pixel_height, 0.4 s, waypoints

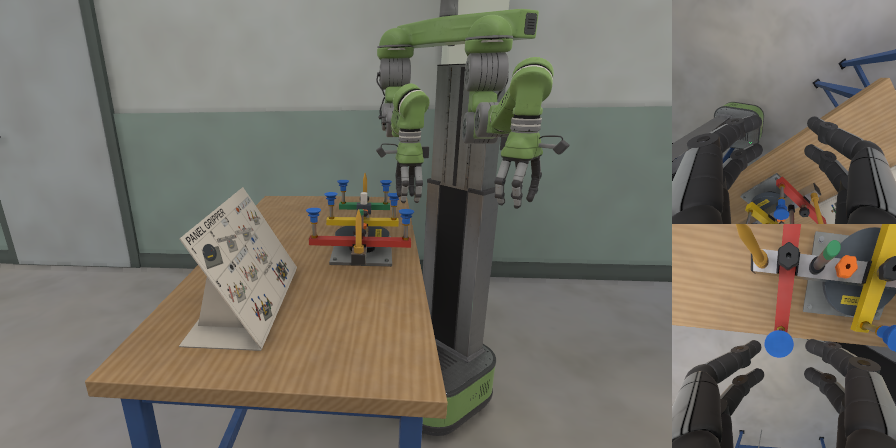R 197 321 1154, 0 100 -1, -3 1 100, 49, tips 19 -33 147, 18 32 146, -18 32 146, -18 -32 147. L 407 270 931, 0 100 1, -71 0 -70, 50, tips 18 33 147, 18 -33 147, -18 -33 146, -18 33 147. Base. Camera 572, -1 33 94, 100 2 0

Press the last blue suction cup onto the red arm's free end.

R411159342500500501517t500492500i500509500m500509500r500491500 L515196301500500500501t500500501m500500500r500499500 B500499500
